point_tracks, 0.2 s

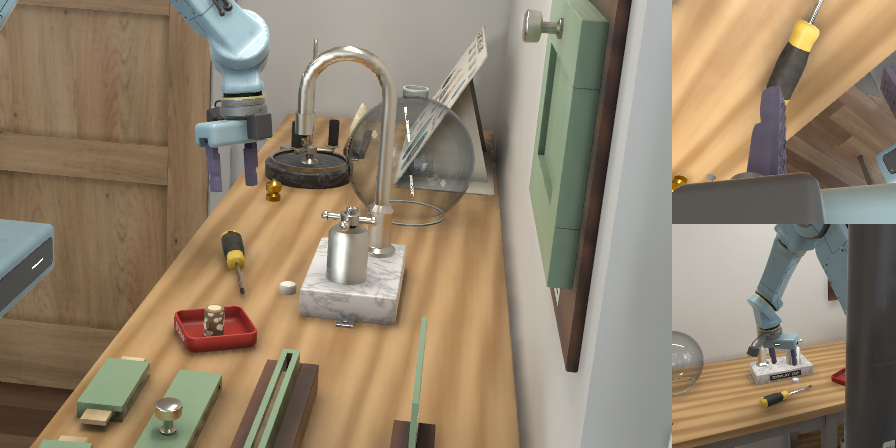R -129 -68 1568, 5 98 18, -70 16 -70, 56. Base. Camera 1415, 6 -95 -32
0: (241.8, 94.5, 1.546)
1: (266.3, 173.4, 1.594)
2: (227.4, 180.2, 1.541)
base: (0.000, 0.000, 0.000)

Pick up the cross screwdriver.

0: (250.5, 106.3, 1.601)
1: (275.6, 184.9, 1.632)
2: (229.7, 187.7, 1.597)
